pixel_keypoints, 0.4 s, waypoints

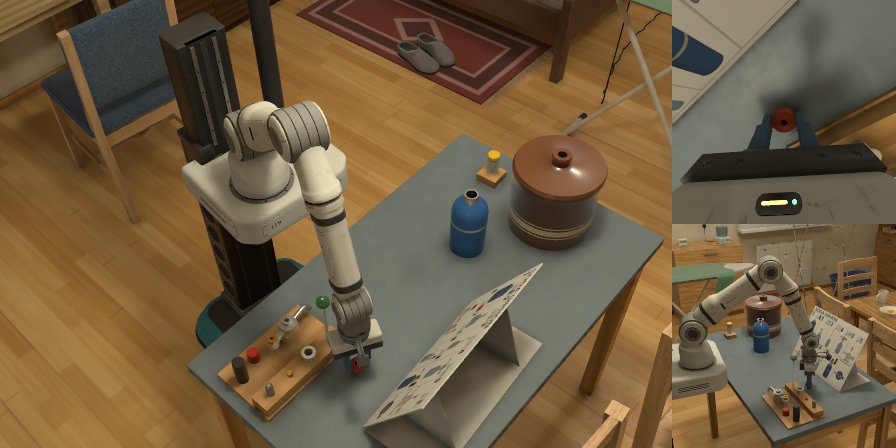R 47 313 1655, 7 67 74, -96 25 -15, 33. Base. Camera 1467, -6 -67 -74

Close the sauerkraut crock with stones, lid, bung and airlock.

R518658497525700496517704499
